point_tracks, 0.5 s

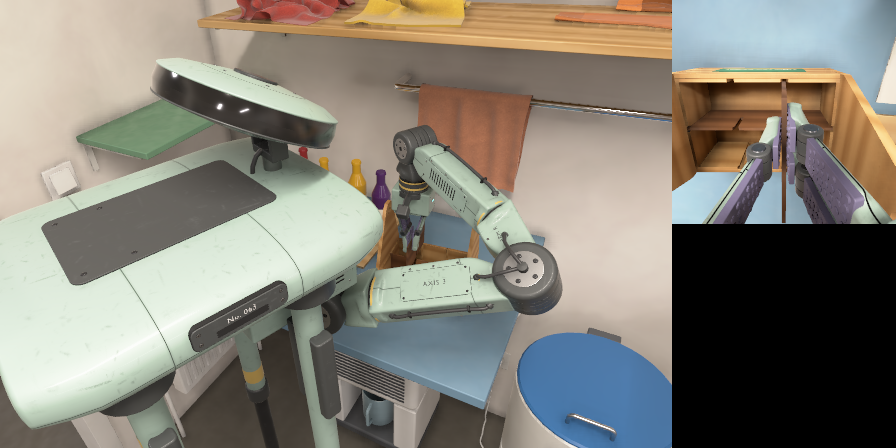R 176 42 1116, 6 83 55, -90 -19 39, 3. Base. Camera 817, -6 -83 -56
0: (412.4, 196.7, 1.049)
1: (415.8, 242.4, 1.111)
2: (406.1, 240.3, 1.120)
base: (0.000, 0.000, 0.000)

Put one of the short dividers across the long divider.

0: (412.0, 200.2, 1.054)
1: (414.8, 245.3, 1.116)
2: (406.5, 243.5, 1.124)
